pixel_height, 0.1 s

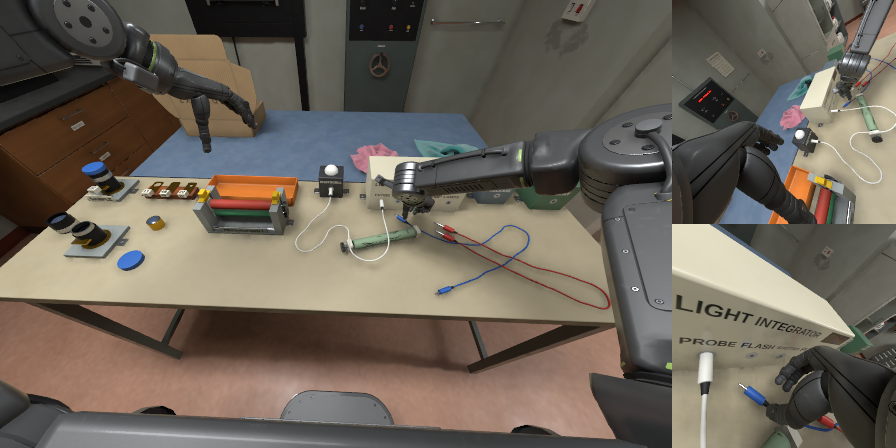R 216 473 459, -2 100 3, 75 -1 66, 23, tips 13 21 105, 20 57 105, 5 57 105, -8 34 56, -18 33 50. L -197 204 402, 8 100 4, -65 8 -76, 81, tips 13 10 103, 18 -89 104, 3 -90 105, -11 -90 102, -24 -88 86. Base. Camera 520, 0 75 66, 100 0 0

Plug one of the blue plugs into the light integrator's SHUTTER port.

R405217021501497500499t500500499i500500500m500500500r500501499l501500499 L229134316500500500500
